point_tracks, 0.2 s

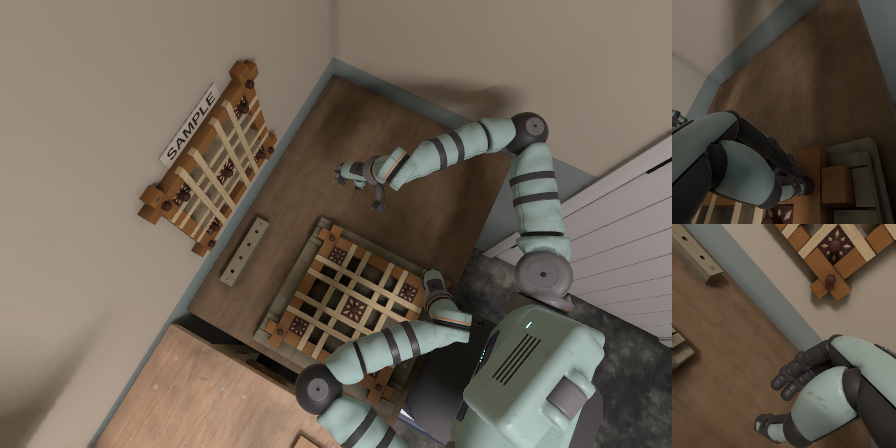R 37 -100 1051, 0 28 96, -88 -46 13, 25, tips 13 21 105, 18 58 105, 4 58 106. L 227 151 1032, -2 25 97, 11 96 -25, 0, tips 13 -33 104, 18 -42 105, 4 -42 104. Base. Camera 1091, 0 -28 -96
0: (351.6, 163.3, 0.936)
1: (357.4, 187.0, 1.049)
2: (341.8, 179.1, 1.054)
3: (0.013, 0.021, 0.105)
4: (0.018, 0.058, 0.105)
5: (0.004, 0.058, 0.106)
10: (439.8, 278.3, 0.916)
11: (427.9, 288.4, 1.029)
12: (426.5, 280.3, 1.034)
13: (0.013, -0.033, 0.104)
14: (0.018, -0.042, 0.105)
15: (0.004, -0.042, 0.104)
base: (0.000, 0.000, 0.000)

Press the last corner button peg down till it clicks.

0: (351.8, 162.8, 0.936)
1: (357.6, 186.5, 1.049)
2: (341.8, 178.6, 1.054)
4: (0.018, 0.058, 0.106)
5: (0.004, 0.058, 0.105)
10: (438.6, 278.2, 0.909)
11: (426.8, 288.5, 1.022)
12: (425.2, 280.3, 1.027)
13: (0.013, -0.036, 0.104)
14: (0.018, -0.039, 0.104)
15: (0.004, -0.040, 0.104)
